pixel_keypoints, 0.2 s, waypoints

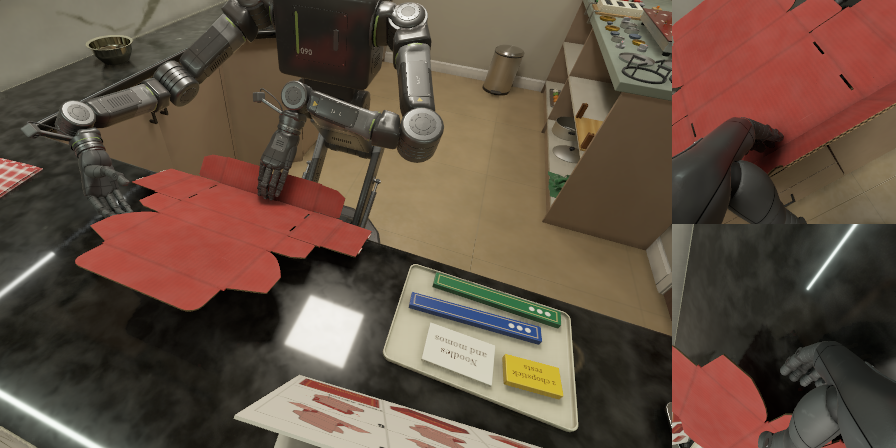R -476 -54 799, 85 45 -28, -36 88 33, 69, tips 15 5 124, 21 89 126, 4 89 125, -12 90 122, -28 92 108. L -169 -123 975, -13 59 80, 38 -71 59, 96, tips 15 12 123, 21 -106 124, 4 -107 125, -13 -107 122, -28 -104 102. Base. Camera 621, 4 -71 -71

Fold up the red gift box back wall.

R254434487295439485287497488t500500500i500500500m500500500r500500500l501501500 L436381500446412498427451504t500500500i500500500m500501500
